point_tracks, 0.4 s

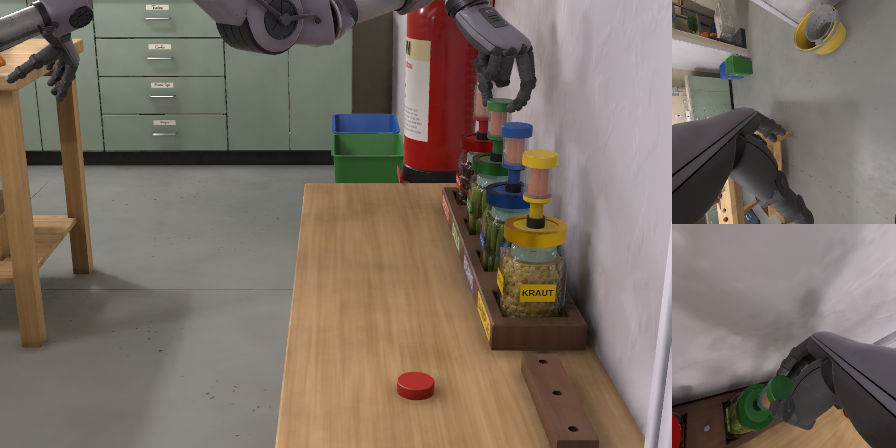R 245 -182 1376, 1 94 34, 71 24 -67, 31, tips 13 23 124, 22 68 125, 5 70 125, -12 43 56, -28 41 51. L -559 -259 1751, -68 69 27, -46 -11 -88, 96, tips 15 12 123, 26 -105 124, 5 -106 125, -16 -106 122, -40 -102 103. Base. Camera 507, 0 -95 -33
0: (506.5, 15.7, 1.335)
1: (487.6, 96.2, 1.394)
2: (516.5, 101.5, 1.359)
3: (0.013, 0.023, 0.124)
4: (0.022, 0.068, 0.125)
5: (0.005, 0.070, 0.125)
6: (-0.012, 0.043, 0.056)
7: (-0.028, 0.041, 0.051)
10: (74.0, 36.8, 1.719)
11: (11.6, 76.7, 1.700)
12: (57.5, 91.4, 1.802)
13: (0.015, 0.012, 0.123)
14: (0.026, -0.105, 0.124)
15: (0.005, -0.106, 0.125)
16: (-0.016, -0.106, 0.122)
17: (-0.040, -0.102, 0.103)
base: (0.000, 0.000, 0.000)

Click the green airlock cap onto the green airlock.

0: (504.7, 16.6, 1.349)
1: (489.9, 97.9, 1.398)
2: (510.3, 101.1, 1.374)
3: (0.021, 0.072, 0.099)
4: (0.020, 0.041, 0.115)
5: (0.005, 0.043, 0.113)
6: (-0.012, 0.042, 0.056)
10: (74.3, 36.9, 1.719)
11: (11.9, 76.9, 1.700)
12: (57.8, 91.6, 1.803)
